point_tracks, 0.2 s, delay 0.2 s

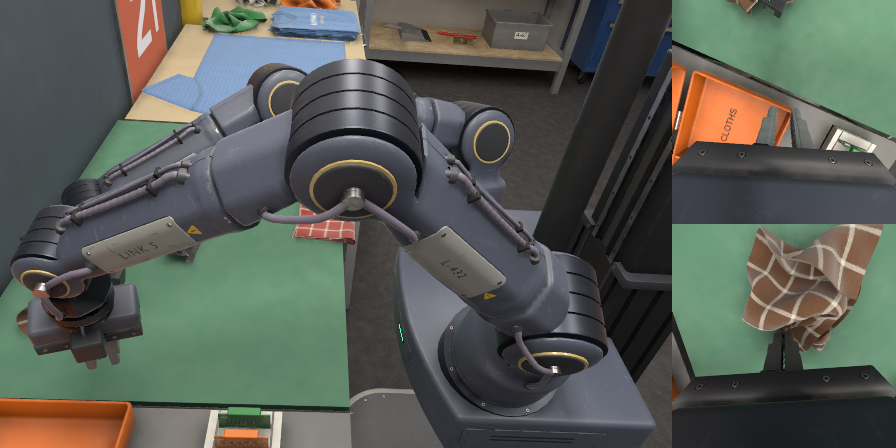R -399 151 871, -25 77 59, 0 -61 79, 2. L -297 168 673, -16 63 76, 94 -14 32, 17. Base. Camera 1443, 7 -79 -61
0: (91.5, 262.0, 0.800)
1: (90.6, 319.6, 0.863)
2: (95.4, 309.6, 0.880)
10: (82.4, 306.3, 0.582)
11: (116.8, 351.7, 0.679)
12: (85.7, 358.0, 0.667)
base: (0.000, 0.000, 0.000)

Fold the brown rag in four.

0: (113.7, 251.6, 0.786)
1: (108.4, 309.8, 0.849)
2: (112.5, 300.7, 0.865)
10: (82.6, 306.1, 0.582)
11: (117.0, 351.5, 0.679)
12: (86.0, 357.8, 0.667)
